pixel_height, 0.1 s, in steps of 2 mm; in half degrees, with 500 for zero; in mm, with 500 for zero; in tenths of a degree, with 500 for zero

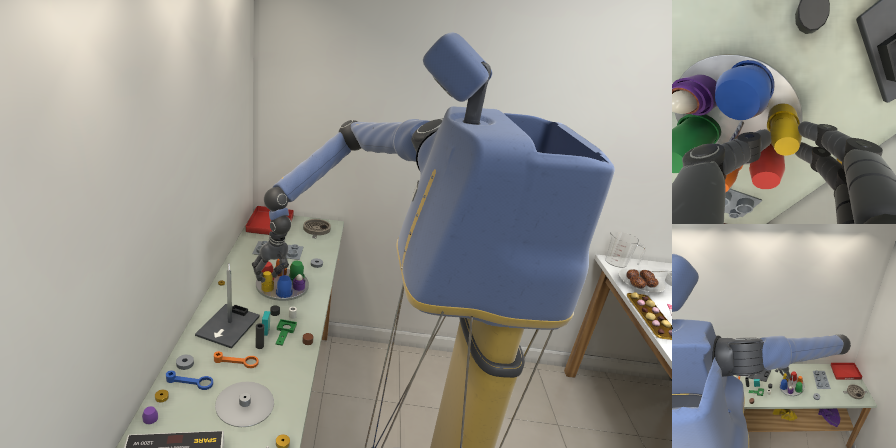R -182 1117 1698, -18 97 18, -87 -7 -48, 31, tips 0 -27 175, 15 27 177, -15 25 178. Base. Camera 1979, 4 46 89, 100 -8 0

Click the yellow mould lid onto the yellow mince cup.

R267274430500500500485t500522491i500482494m500482493 B500500500
